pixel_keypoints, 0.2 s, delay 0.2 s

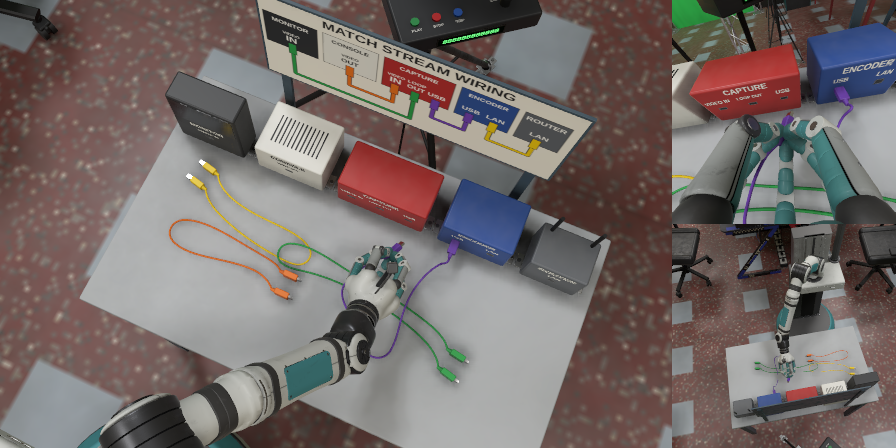R 102 65 1365, 35 -60 72, 21 80 56, 8, tips 0 -12 144, 10 -3 142, 7 9 143, -5 12 144, -12 -6 144. Base. Camera 1403, 0 -30 -95

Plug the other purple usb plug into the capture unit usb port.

R556618512560535502557544502t500505497i495502497m495494496r503490494l510506493 B500500500
